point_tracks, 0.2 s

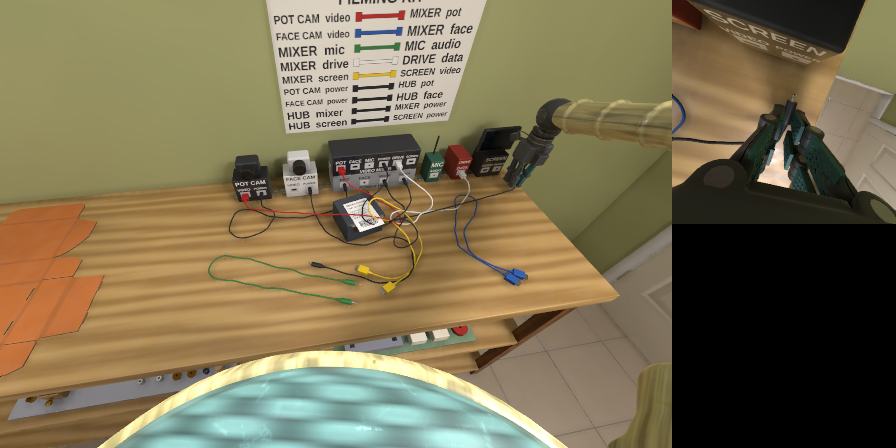R 607 -153 929, 0 64 77, 99 -12 10, 11. Base. Head 3 48. Camera 636, 0 -67 -75
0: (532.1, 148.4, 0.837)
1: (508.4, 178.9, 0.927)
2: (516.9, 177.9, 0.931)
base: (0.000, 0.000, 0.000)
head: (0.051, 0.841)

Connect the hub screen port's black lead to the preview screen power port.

0: (532.1, 148.5, 0.837)
1: (509.9, 178.7, 0.928)
2: (515.4, 178.1, 0.930)
